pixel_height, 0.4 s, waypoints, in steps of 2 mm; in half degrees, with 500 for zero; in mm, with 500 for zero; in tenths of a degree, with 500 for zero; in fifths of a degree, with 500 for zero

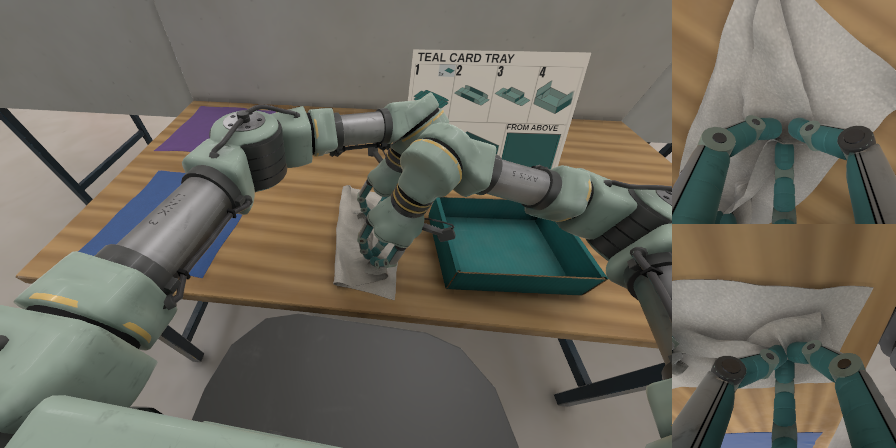R 74 441 304, -25 97 3, -64 -14 -76, 0, tips 0 -5 147, 10 6 147, -5 4 148. L 91 459 433, -21 98 3, 59 11 80, 10, tips 0 13 145, 10 -5 145, -13 -7 145. Base. Head 9 49. Camera 1277, 0 75 66, 100 0 0

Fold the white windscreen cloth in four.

R372253418500500500524t500521487i474485481m526483478 L372210409500500500547t500527500i518488501m480488502 B500500500 E501500
